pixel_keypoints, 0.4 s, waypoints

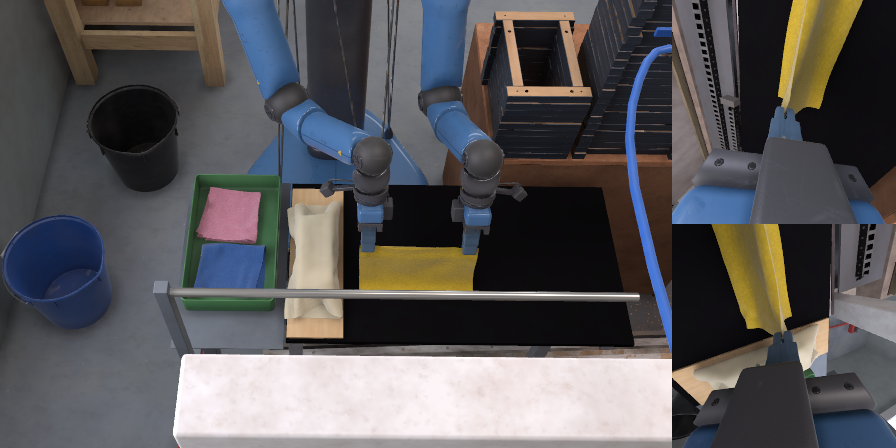R 67 44 1652, -2 78 62, 0 62 -78, 2. L 280 49 1651, -1 78 62, 1 -62 78, 2. Base. Camera 1542, 1 -53 -85

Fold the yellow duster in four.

R534460487531534476532541478 L640463486635538476635543478 B500500500
